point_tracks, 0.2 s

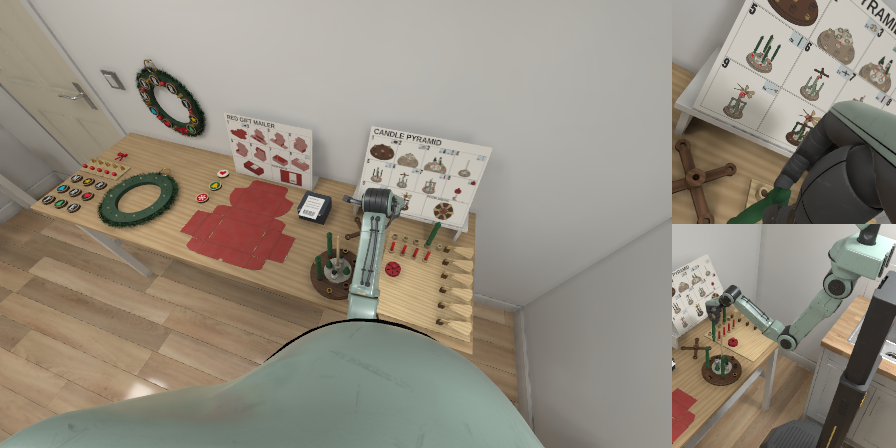R 159 -12 918, 0 59 81, 55 -68 49, 6, tips 19 38 148, 21 72 150, 8 54 76, -13 52 68. Base. Camera 936, 0 -60 -80
0: (385.8, 196.7, 0.821)
1: (378.8, 222.2, 0.912)
2: (382.3, 217.2, 0.924)
3: (0.019, 0.038, 0.148)
4: (0.021, 0.072, 0.150)
5: (0.008, 0.054, 0.076)
6: (-0.013, 0.052, 0.068)
base: (0.000, 0.000, 0.000)

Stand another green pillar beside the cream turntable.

0: (374.0, 202.9, 0.804)
1: (368.3, 227.8, 0.896)
2: (371.1, 223.8, 0.906)
3: (0.021, 0.057, 0.142)
4: (0.024, 0.055, 0.143)
